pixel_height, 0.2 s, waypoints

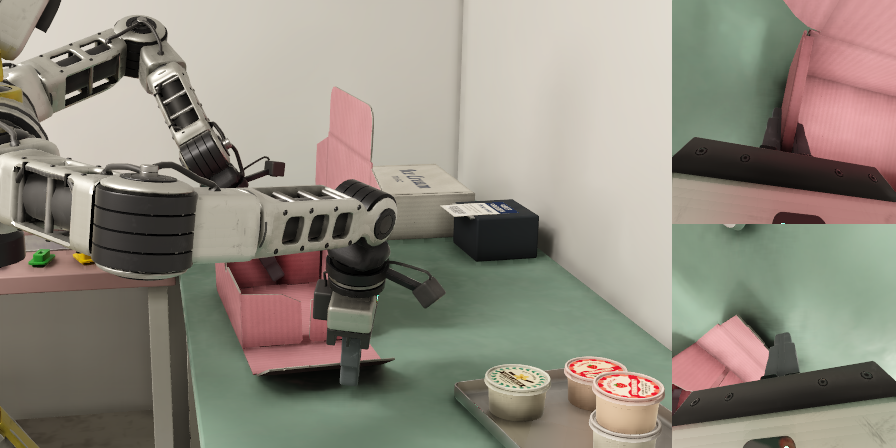R 17 486 1137, -5 97 22, -14 21 -97, 0. L -94 493 1551, 47 87 11, 24 0 -97, 9. Base. Camera 519, 0 26 97, 100 0 0

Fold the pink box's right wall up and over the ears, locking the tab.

R350381023501493499501 L275272022500500499491 B500500500
